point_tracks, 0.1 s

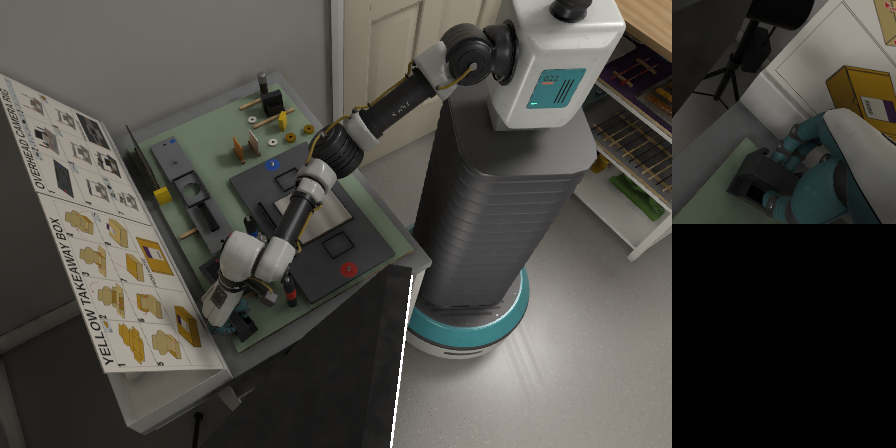R -224 217 1138, 14 42 90, -73 66 -20, 25, tips 15 26 124, 24 65 125, 6 67 125, -10 40 66, -21 39 59. Base. Camera 1948, -1 -53 -85
0: (216.7, 304.8, 1.030)
1: (243.0, 312.5, 1.142)
2: (227.5, 326.4, 1.134)
3: (0.015, 0.026, 0.124)
4: (0.024, 0.065, 0.125)
5: (0.006, 0.067, 0.125)
6: (-0.010, 0.040, 0.066)
7: (-0.021, 0.039, 0.059)
base: (0.000, 0.000, 0.000)

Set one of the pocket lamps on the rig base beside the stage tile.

0: (216.7, 304.7, 1.030)
1: (241.6, 313.6, 1.141)
2: (228.8, 325.1, 1.134)
3: (0.015, 0.029, 0.124)
4: (0.024, 0.060, 0.125)
5: (0.006, 0.062, 0.125)
7: (-0.021, 0.039, 0.060)
